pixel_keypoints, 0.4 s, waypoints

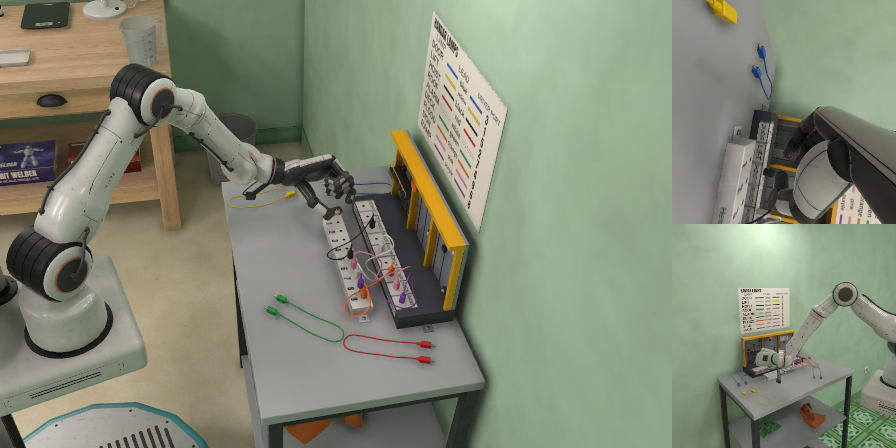R 30 -40 1815, 72 69 -2, 59 -60 54, 10, tips 25 44 154, 25 90 156, 9 61 105, -14 57 94, -30 55 85. Base. Camera 2033, 4 -76 -65

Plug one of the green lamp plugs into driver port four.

R446474434480520466484509463t500500500i500500500m500500500r500501499l500500500 B500500500
